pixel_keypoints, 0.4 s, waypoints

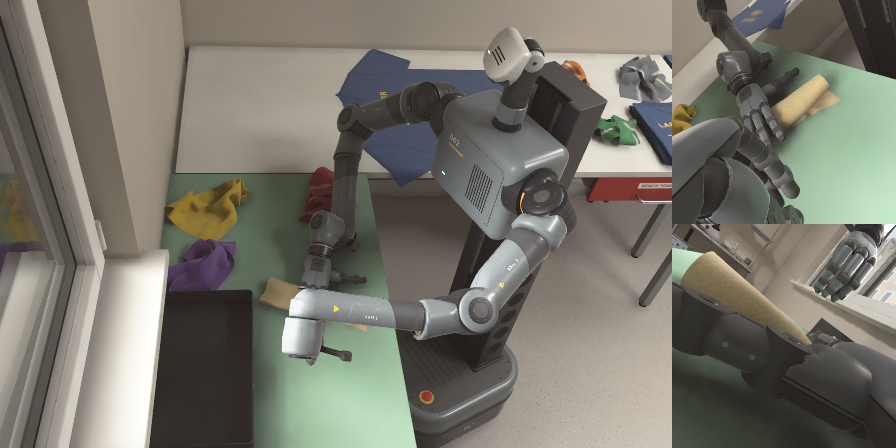R -51 222 1726, -14 93 35, -13 33 -93, 96, tips 124 1 32, 33 143 96, 6 153 101, -22 145 97. L -53 288 1460, -9 72 68, -10 68 -73, 7, tips 17 -35 124, 25 -58 125, 6 -58 124, -14 -59 121. Base. Camera 2133, 8 -69 -72

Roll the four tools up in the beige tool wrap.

R485570497482617497475648497t500500500i500500500m500499500r500500500 L479643500474702500476687500t501501500i500499500m500500500r500501500
